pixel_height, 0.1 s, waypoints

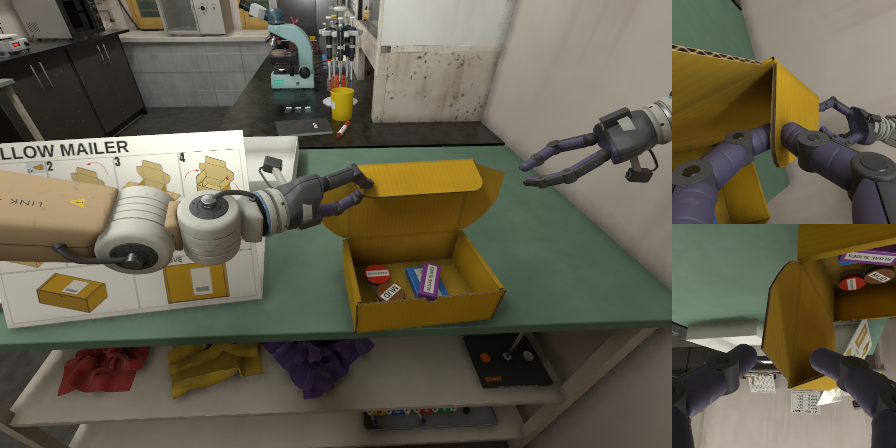R 328 253 459, -75 62 24, -31 0 -95, 34, tips 0 -26 146, 0 25 146. L 45 252 414, 81 12 58, 30 -93 -23, 0, tips 0 4 144, 0 -9 145. Base. Head -3 38. Camera 463, 0 62 78, 100 0 0

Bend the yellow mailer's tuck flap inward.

R531171211499501500501t500499500i500500500 L362189202518506506500t500480488i500527483 B500500500 E501500
